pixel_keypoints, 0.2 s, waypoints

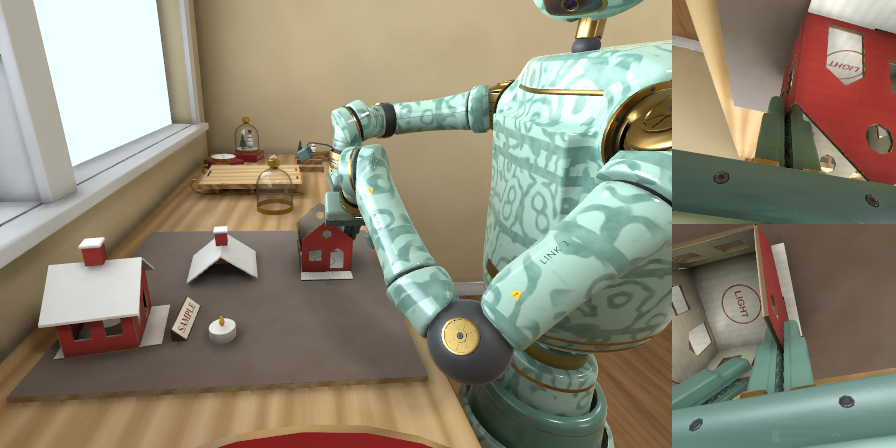R -5 -4 808, -18 92 35, -11 -38 92, 3. L 27 20 768, -9 49 87, -99 1 -11, 3. Base. Camera 382, 3 -93 -38

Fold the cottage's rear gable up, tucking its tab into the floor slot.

R509421500500506498498498505 L519468502505515501519515502 B500500500
